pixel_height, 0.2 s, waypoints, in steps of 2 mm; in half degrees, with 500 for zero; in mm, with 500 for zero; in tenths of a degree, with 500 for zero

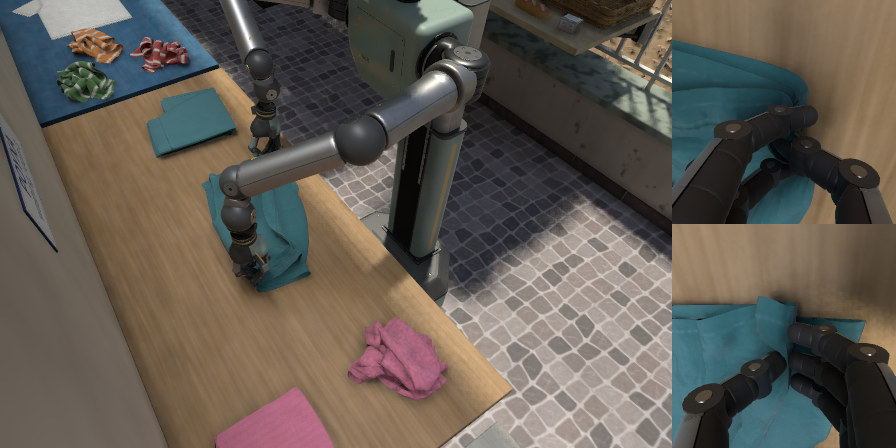R -237 1011 1125, -15 98 -11, 82 18 54, 0, tips 0 -7 142, 23 12 147, 0 11 143, -23 11 147. L -222 1022 683, 0 100 0, -84 0 -55, 0, tips 0 1 140, 23 14 139, 0 -15 148, -23 10 140. Base. Camera 1898, -1 77 64, 100 1 0

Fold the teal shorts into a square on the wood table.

R263154443501500499499t500511495i500500500m500486494r500500500 L253271438500500500500t500481486i500500500m500523490r500503497 B500500500
